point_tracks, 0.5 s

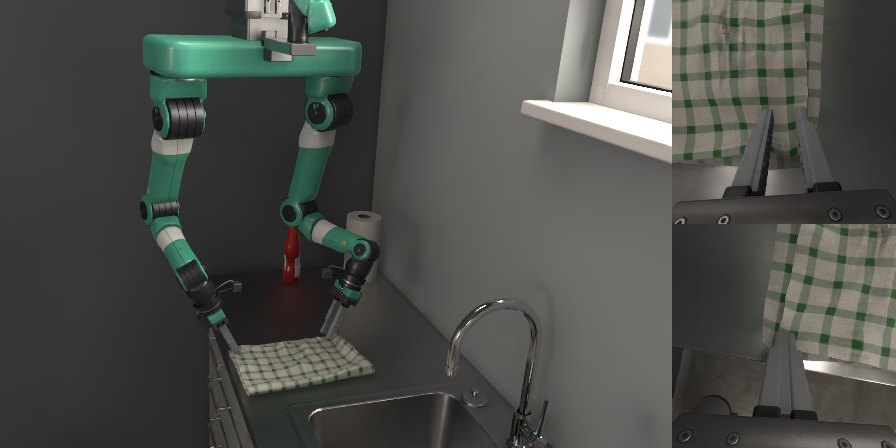R -264 322 1799, 36 80 48, 41 32 -85, 0. L -22 291 1867, -41 90 11, -47 -32 82, 22. Base. Camera 927, 6 -94 -33
0: (213.4, 312.4, 1.742)
1: (232.5, 344.8, 1.807)
2: (234.7, 348.5, 1.790)
10: (345.2, 291.2, 1.854)
11: (323.2, 327.3, 1.885)
12: (330.4, 334.2, 1.850)
base: (0.000, 0.000, 0.000)

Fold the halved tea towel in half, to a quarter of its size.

0: (212.4, 312.7, 1.748)
1: (231.5, 345.0, 1.813)
2: (233.7, 348.7, 1.796)
10: (350.2, 297.1, 1.868)
11: (327.8, 332.5, 1.899)
12: (335.4, 340.0, 1.862)
